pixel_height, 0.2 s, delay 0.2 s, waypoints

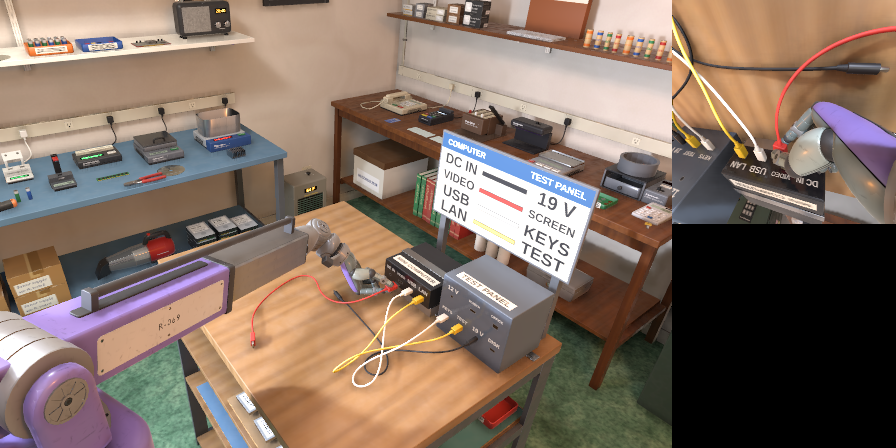R 150 771 1010, 98 2 -20, -2 100 1, 0, tips 18 42 122, 16 63 122, 7 33 70, -8 28 64, -17 31 56. Base. Camera 825, 1 50 86, 100 -2 0

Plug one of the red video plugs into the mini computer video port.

R389284054496492501500t500511495i502488497m500500500r500500500l501500501 B500500500
